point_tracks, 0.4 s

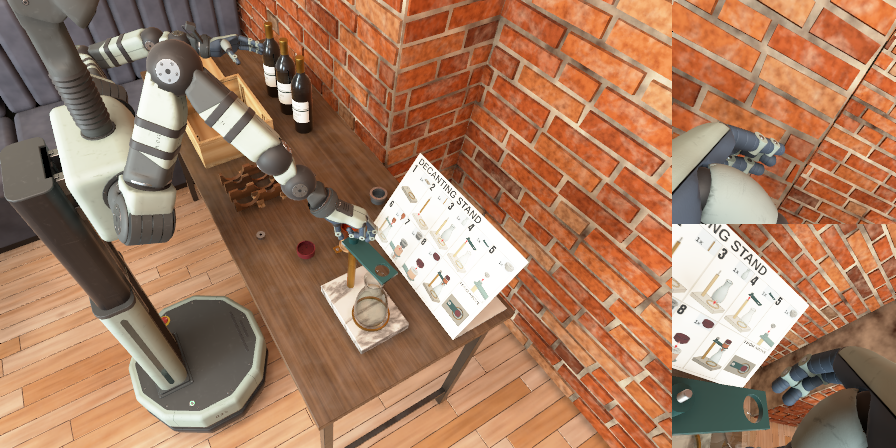R 41 27 995, 10 68 73, 99 -2 -13, 46, tips 13 10 104, 20 69 105, 5 69 105, -8 34 55. L -249 -488 1273, 81 55 -20, -57 65 -50, 81, tips 13 10 103, 18 -89 104, 3 -89 105, -11 -90 102. Base. Camera 1112, 1 -63 -78
0: (349.2, 196.2, 0.907)
1: (338.8, 235.0, 0.999)
2: (368.3, 234.7, 0.990)
3: (0.013, 0.010, 0.104)
4: (0.020, 0.069, 0.105)
5: (0.005, 0.069, 0.105)
6: (-0.008, 0.034, 0.055)
10: (216.6, 33.5, 1.298)
11: (236.3, 61.0, 1.248)
12: (259.7, 45.0, 1.299)
13: (0.013, 0.010, 0.103)
14: (0.018, -0.089, 0.104)
15: (0.003, -0.089, 0.105)
16: (-0.011, -0.090, 0.102)
base: (0.000, 0.000, 0.000)

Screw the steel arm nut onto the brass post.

0: (316.1, 169.5, 0.967)
1: (309.8, 211.7, 1.051)
2: (334.7, 200.8, 1.067)
4: (0.020, 0.068, 0.105)
5: (0.005, 0.068, 0.105)
10: (216.8, 33.5, 1.298)
11: (236.5, 61.0, 1.248)
12: (259.9, 45.1, 1.299)
